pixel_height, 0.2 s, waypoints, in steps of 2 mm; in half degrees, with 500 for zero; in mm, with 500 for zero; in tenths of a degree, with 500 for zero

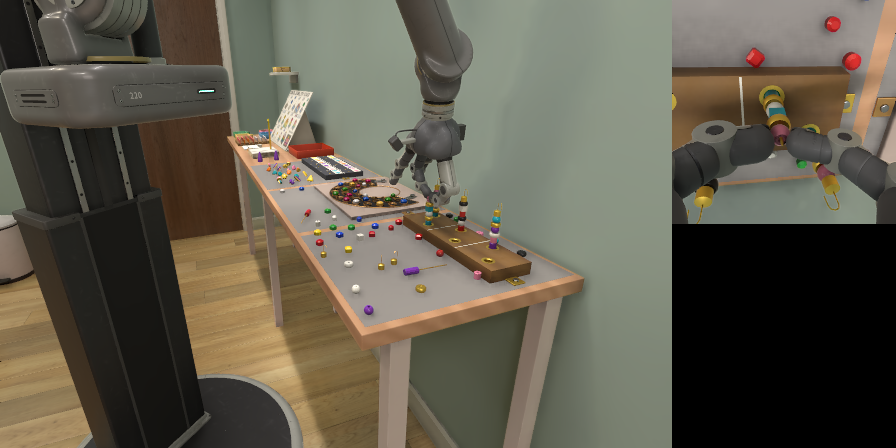R 196 252 788, 2 99 17, -33 -15 93, 7, tips 0 -19 158, 30 111 168, 0 12 160, -30 111 168. Base. Camera 1138, -1 36 93, 100 3 0

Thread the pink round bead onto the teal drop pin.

R429197443500500500498t500501500i500500500m500499500r500500499 B500500500
